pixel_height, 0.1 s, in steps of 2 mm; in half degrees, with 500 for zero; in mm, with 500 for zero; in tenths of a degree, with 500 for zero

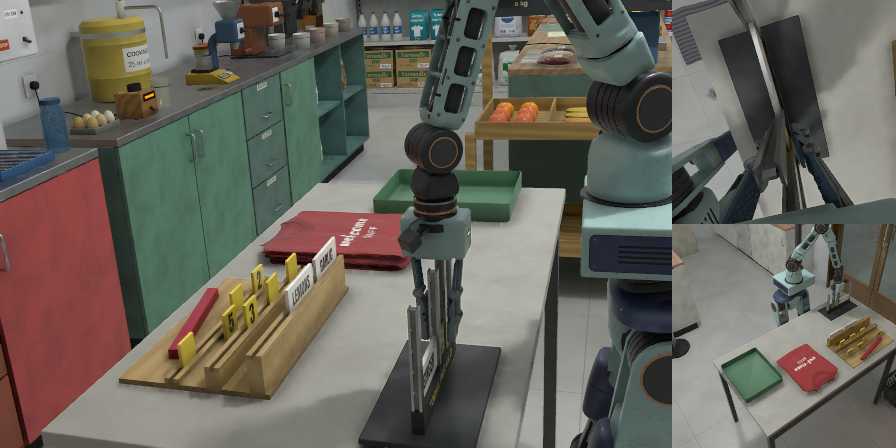R 117 575 1143, 0 100 -1, -95 0 31, 28. Base. Camera 1498, -2 33 94, 100 7 0

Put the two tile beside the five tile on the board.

R437314469
